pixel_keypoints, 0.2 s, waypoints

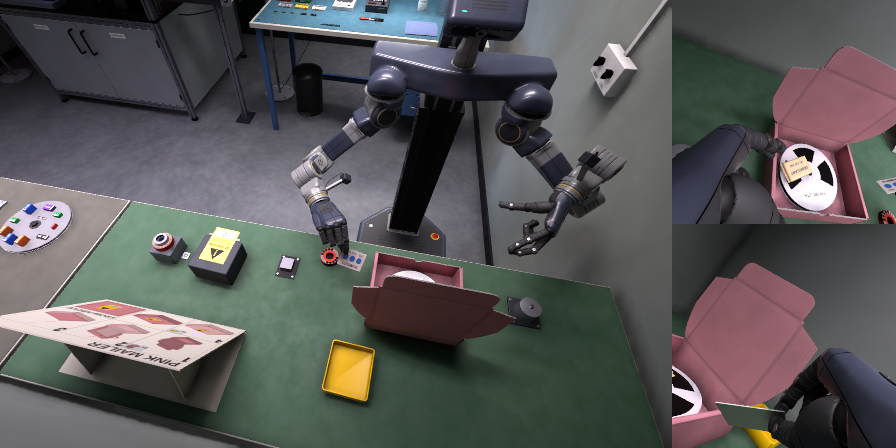R 21 68 815, 27 94 23, 30 14 -94, 0, tips 16 40 124, 16 54 124, 7 44 68, -10 42 60, -22 40 54. L 420 7 751, -85 20 48, -1 -93 36, 96, tips 15 12 122, 24 -104 125, 7 -106 125, -10 -40 66, -22 -39 60. Base. Camera 1699, 1 -59 -81

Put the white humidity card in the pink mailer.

R515482486525546489527548489t500501500i500498499m500500500r500500500l500501499 L730487500t500500500i501498499m500500500r500500500l501500500 B500500500
